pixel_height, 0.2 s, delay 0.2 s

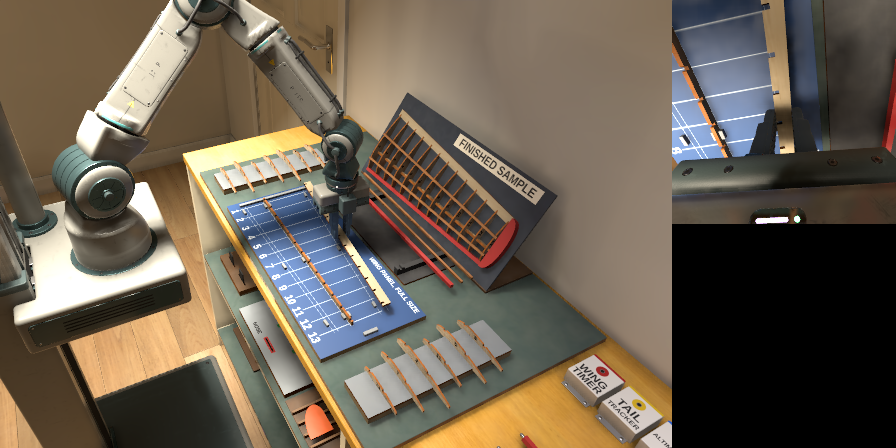R 22 745 922, 0 100 0, 92 0 38, 17. Base. Camera 801, 1 62 79, 100 -2 0

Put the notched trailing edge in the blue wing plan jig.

R339231052500500500483 B500500500
